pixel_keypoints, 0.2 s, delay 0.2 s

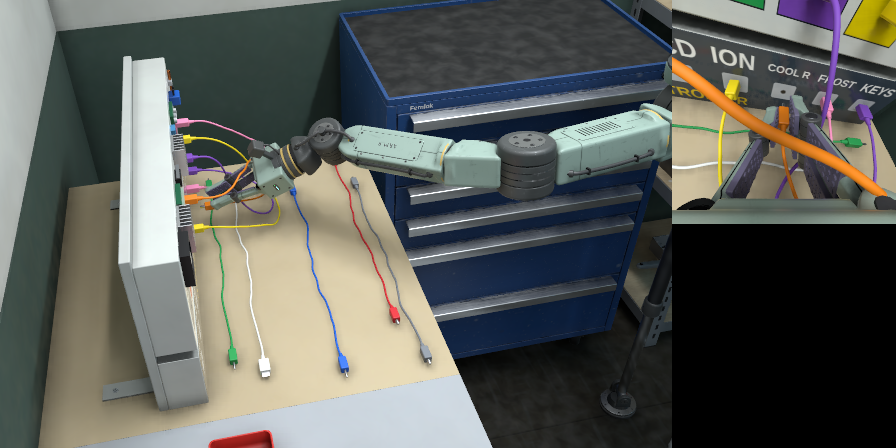R -225 -51 1436, -88 42 23, -21 -77 60, 12. Base. Camera 914, -3 -78 -62

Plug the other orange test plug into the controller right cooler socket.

R428421499376468501376456497 B500500500
